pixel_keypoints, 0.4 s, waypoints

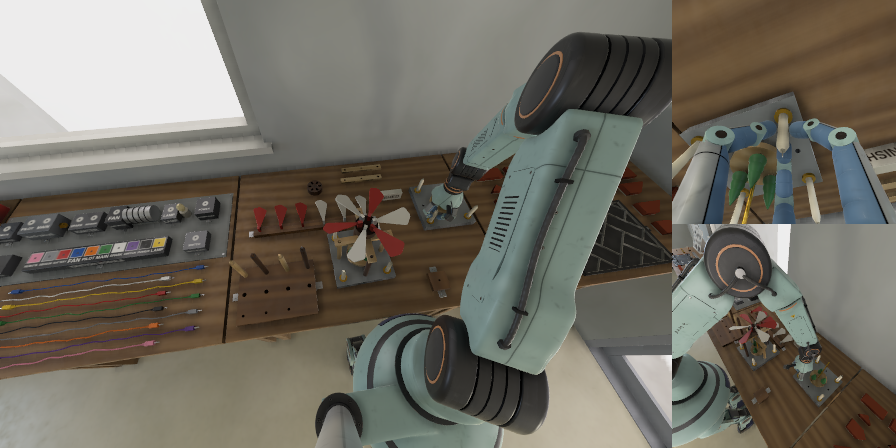R 359 -37 816, 1 49 87, -75 -57 33, 17, tips 0 -19 144, 14 8 143, -13 8 144. Base. Camera 754, 0 -51 -86

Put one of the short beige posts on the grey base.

R615434420609478421589460439t500483502i517509502m482510502 B500501500
